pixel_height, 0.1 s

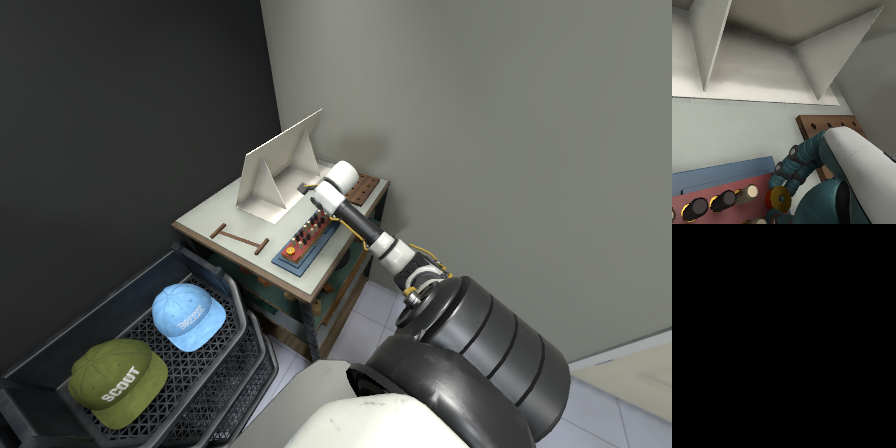R -25 537 593, 0 100 1, -29 -1 96, 16, tips 14 31 124, 24 61 126, 6 63 125, -10 42 56, -22 42 51. Base. Head -46 45. Camera 603, 1 72 69, 100 -1 0

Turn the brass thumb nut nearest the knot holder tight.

R326207067500484500501t500498500i500502500m501502500r500499501l500499501 B500500500
